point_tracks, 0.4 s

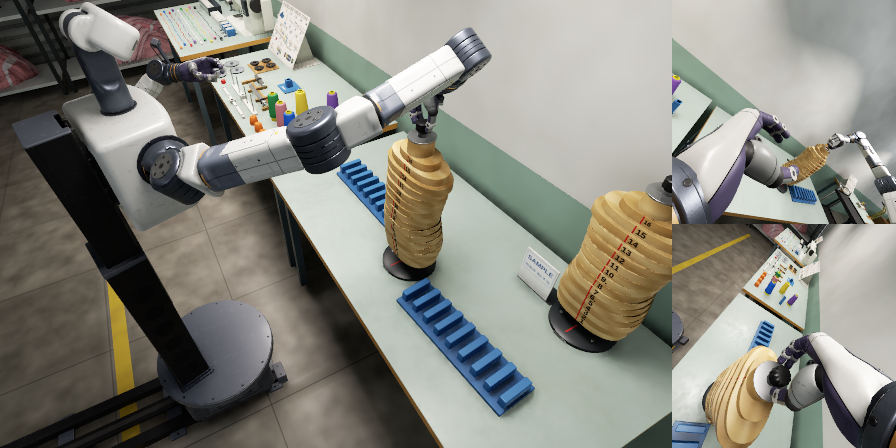R 207 -241 963, 6 72 69, -32 -65 69, 37, tips 14 21 124, 23 72 126, 7 72 125, -10 40 66, -22 39 60. L -398 -488 1303, 65 49 -58, -75 54 -38, 44, tips 15 -17 125, 23 -76 126, 6 -77 125, -10 -40 66, -21 -39 59. Base. Camera 998, -6 -72 -69
0: (427.0, 72.6, 0.879)
1: (427.7, 127.5, 0.943)
2: (416.5, 116.3, 0.982)
3: (0.014, 0.021, 0.124)
4: (0.023, 0.072, 0.126)
5: (0.007, 0.072, 0.125)
6: (-0.010, 0.040, 0.066)
7: (-0.022, 0.039, 0.060)
10: (194.9, 61.7, 1.373)
11: (202.6, 75.4, 1.291)
12: (220.0, 67.5, 1.315)
13: (0.015, -0.017, 0.125)
14: (0.023, -0.076, 0.126)
15: (0.006, -0.077, 0.125)
16: (-0.010, -0.040, 0.066)
17: (-0.021, -0.039, 0.059)
base: (0.000, 0.000, 0.000)

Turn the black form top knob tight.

0: (427.2, 72.4, 0.880)
1: (426.8, 126.2, 0.947)
2: (417.7, 117.1, 0.979)
3: (0.015, 0.031, 0.124)
4: (0.023, 0.067, 0.126)
5: (0.007, 0.067, 0.125)
6: (-0.010, 0.041, 0.066)
7: (-0.021, 0.039, 0.060)
10: (194.8, 61.7, 1.372)
11: (202.5, 75.5, 1.290)
12: (220.0, 67.6, 1.315)
13: (0.014, -0.017, 0.125)
